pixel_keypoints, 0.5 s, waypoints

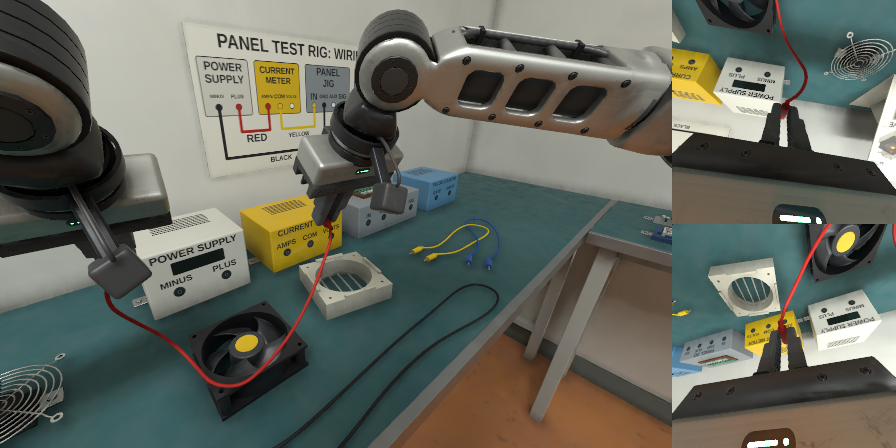R -14 -14 397, -30 57 76, -84 23 -50, 10. L -232 29 302, -36 48 80, -83 22 -51, 11. Base. Head -23 24. Camera 342, 0 -91 -41

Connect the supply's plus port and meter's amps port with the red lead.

R479422915471500801462504817 L356481999351564861366556837
